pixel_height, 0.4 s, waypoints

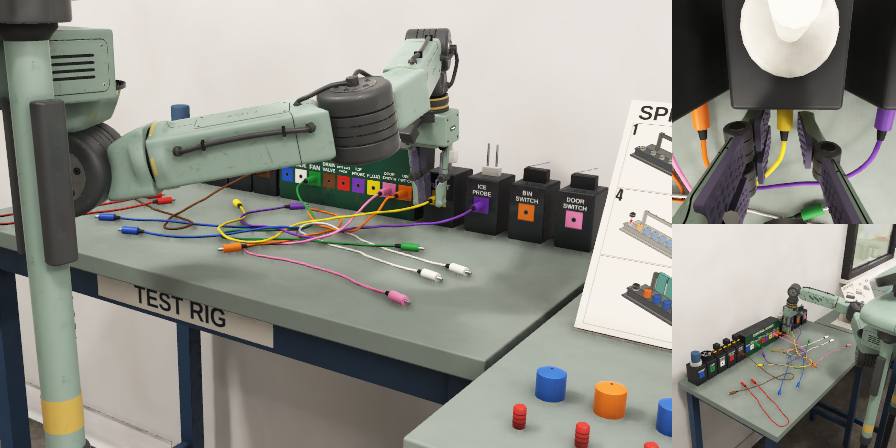R 166 332 1415, 7 99 10, 82 0 -57, 22. Base. Camera 394, 0 26 96, 100 -1 0

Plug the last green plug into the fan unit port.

R426168111500524501500 B500500500
